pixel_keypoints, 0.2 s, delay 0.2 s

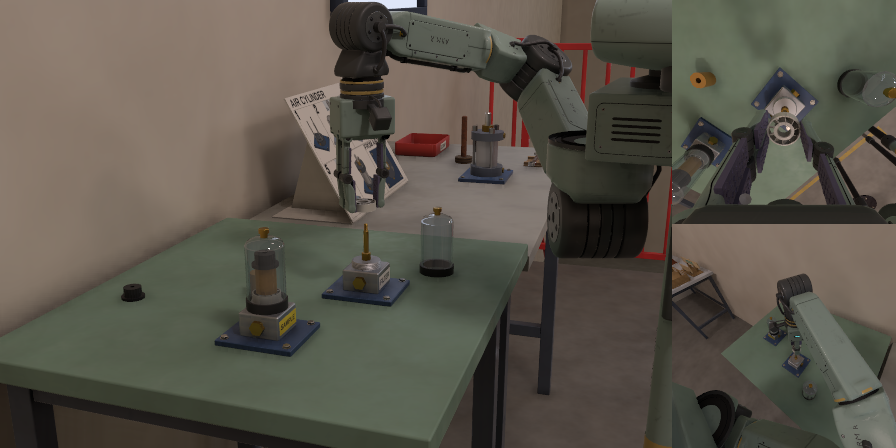R 41 -42 1172, 2 96 28, 95 -11 30, 36. Base. Camera 434, -2 -96 -28

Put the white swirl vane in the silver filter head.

R526347500511468501541463499 B500500500
